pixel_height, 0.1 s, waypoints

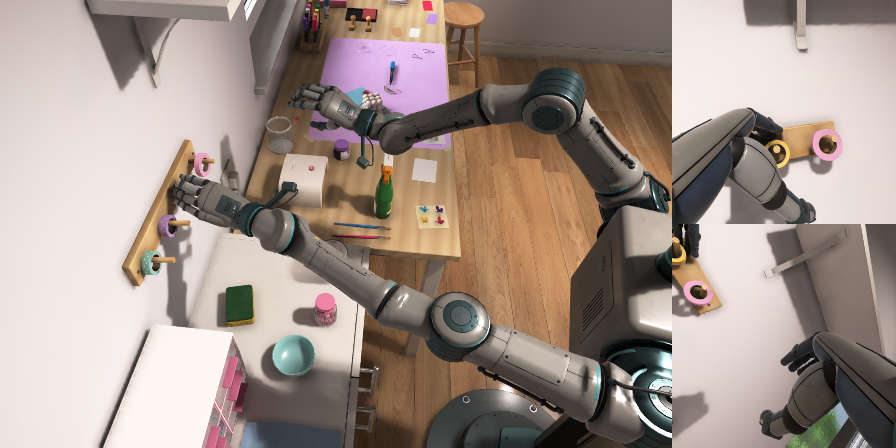R -72 683 909, -73 45 51, -55 -83 -7, 66, tips 15 7 122, 21 88 123, 4 88 123, -12 89 120, -28 89 104. L -264 704 673, -50 57 65, 76 65 2, 93, tips 15 10 122, 21 -103 119, 4 -105 123, -12 -105 120, -28 -102 98. Camera 1027, 0 77 64, 100 0 0

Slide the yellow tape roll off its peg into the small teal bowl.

R303112343500500500501t499499500i500500500r500500500l500500500 L207192321500500500500m500500500r500499500
